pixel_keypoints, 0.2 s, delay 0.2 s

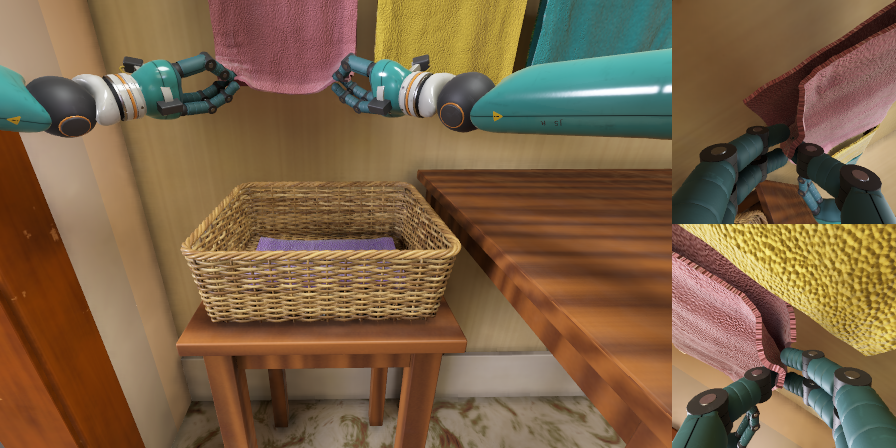R 11 -250 545, -67 -40 62, 37 54 75, 0, tips 0 -8 146, 12 5 148, -12 5 147. L -188 -245 533, 66 -43 62, 35 -55 -76, 0, tips 0 8 146, 12 -3 148, -12 -4 147. Base. Head 0 24. Camera 956, 0 -91 -41

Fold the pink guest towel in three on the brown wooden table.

R560300481503279485507294485t500527484i500478488m500481490 L316298477389276483388293483t500473484i500523488m500520489 B500500500
